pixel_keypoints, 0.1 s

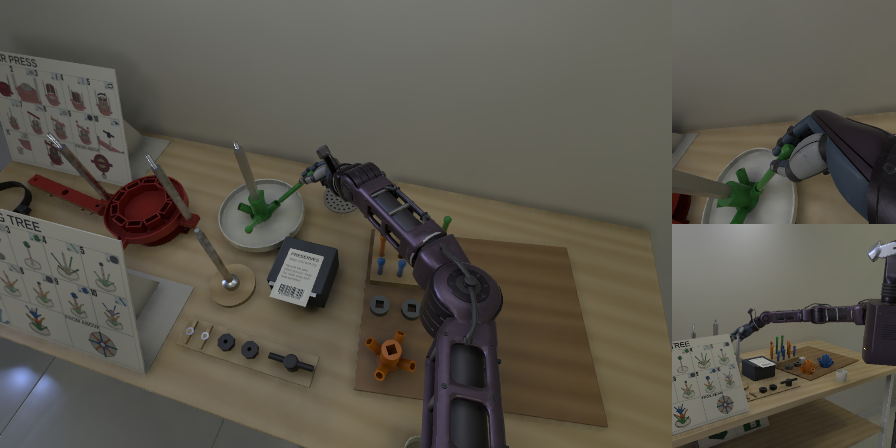R -65 -102 804, -81 19 56, 37 -58 73, 4, tips 12 28 105, 19 43 104, 5 47 106, -9 36 47, -18 35 43. Base. Camera 747, -5 -56 -83

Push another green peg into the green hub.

R514408500467433505471427499t498509497i500499500m500493497r500500500l500500500 B500500500
